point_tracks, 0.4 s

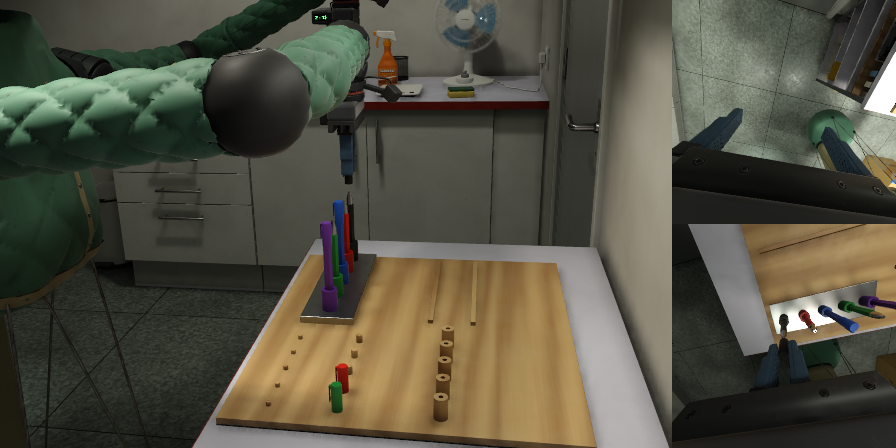R 22 -102 1336, 4 94 34, -18 34 -92, 14. L 27 -387 1785, 4 94 34, -18 34 -92, 110. Base. Camera 555, -4 -94 -34
0: (345.1, 98.0, 1.296)
1: (348.9, 163.1, 1.352)
2: (345.8, 168.1, 1.321)
10: (344.9, 6.6, 1.745)
11: (342.0, 63.1, 1.725)
12: (350.9, 55.6, 1.845)
base: (0.000, 0.000, 0.000)

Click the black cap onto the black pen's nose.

0: (344.8, 102.7, 1.298)
1: (348.2, 168.5, 1.348)
2: (346.4, 171.6, 1.330)
10: (344.9, 6.6, 1.745)
11: (341.9, 63.1, 1.725)
12: (350.9, 55.6, 1.846)
